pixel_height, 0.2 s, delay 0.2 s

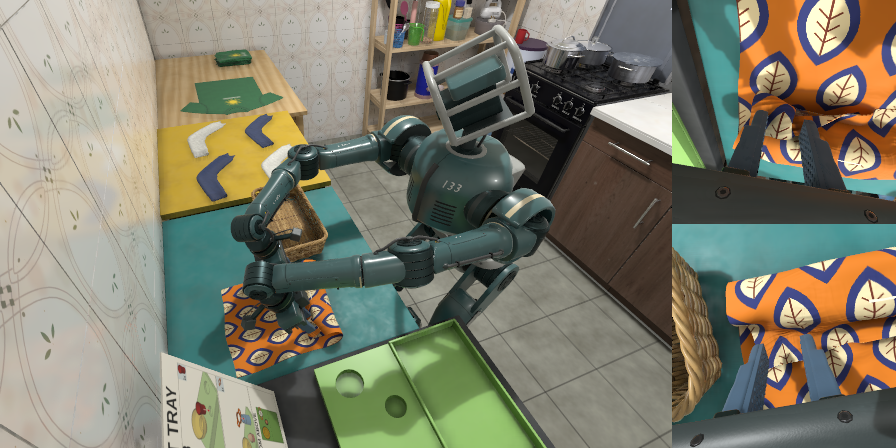R -104 757 640, 41 90 15, 33 1 -95, 30. L -53 759 490, 41 90 14, -31 0 95, 30. Base. Camera 810, 1 67 74, 100 -2 0

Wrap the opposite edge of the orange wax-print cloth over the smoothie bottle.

R285266077495500515503 L301315079494500516500 B500500500
